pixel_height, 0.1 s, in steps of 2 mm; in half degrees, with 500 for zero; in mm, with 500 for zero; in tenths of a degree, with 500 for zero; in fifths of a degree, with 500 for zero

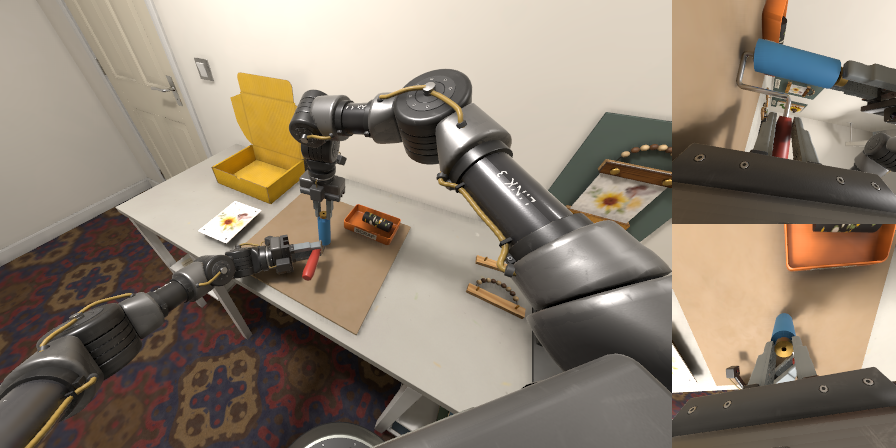R -35 466 527, 0 100 0, 93 0 -36, 24. L -55 535 450, 98 0 22, 0 -100 0, 22. Base. Head -16 44. Camera 1414, 0 69 72, 100 0 0

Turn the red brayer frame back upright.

R323212474500560500485 L316248440500500500478 B500500500
